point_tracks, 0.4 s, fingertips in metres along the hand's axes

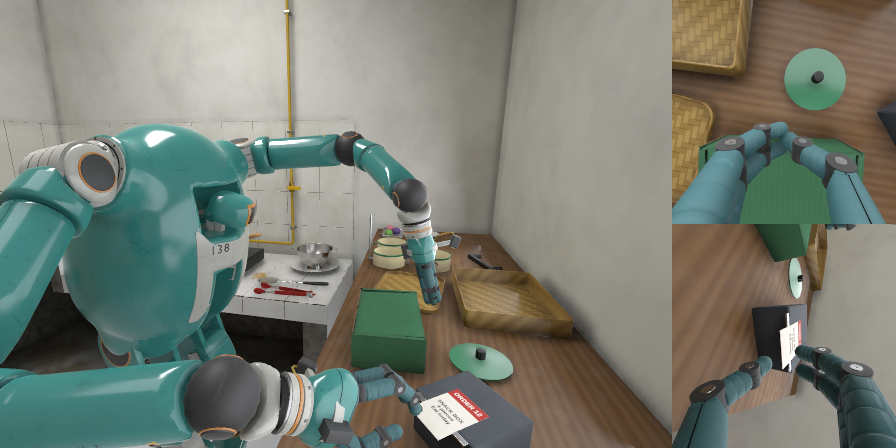R 82 250 431, 83 35 44, 40 -92 -3, 25, tips 0 -22 145, 12 20 146, -12 21 146. L 214 163 739, 25 95 17, -16 21 -96, 0, tips 0 5 145, 12 -4 146, -12 -3 146. Base. Camera 436, 0 -98 -22
0: (320.2, 405.9, 0.378)
1: (391.2, 430.8, 0.432)
2: (405.3, 399.7, 0.431)
3 thumb: (0.000, -0.022, 0.145)
4 index: (0.012, 0.020, 0.146)
5 middle: (-0.012, 0.021, 0.146)
10: (420.2, 245.6, 0.718)
11: (431.8, 298.3, 0.729)
12: (430.7, 294.4, 0.748)
13 thumb: (0.000, 0.005, 0.145)
14 index: (0.012, -0.004, 0.146)
15 middle: (-0.012, -0.003, 0.146)
base: (0.000, 0.000, 0.000)

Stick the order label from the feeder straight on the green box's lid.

0: (349.5, 408.4, 0.394)
1: (415.1, 429.4, 0.449)
2: (426.6, 403.8, 0.448)
3 thumb: (0.000, -0.020, 0.146)
4 index: (0.012, 0.017, 0.146)
5 middle: (-0.012, 0.018, 0.146)
10: (420.3, 245.7, 0.718)
11: (431.9, 298.4, 0.729)
12: (430.8, 294.6, 0.748)
13 thumb: (0.000, 0.004, 0.144)
14 index: (0.012, -0.003, 0.146)
15 middle: (-0.012, -0.002, 0.146)
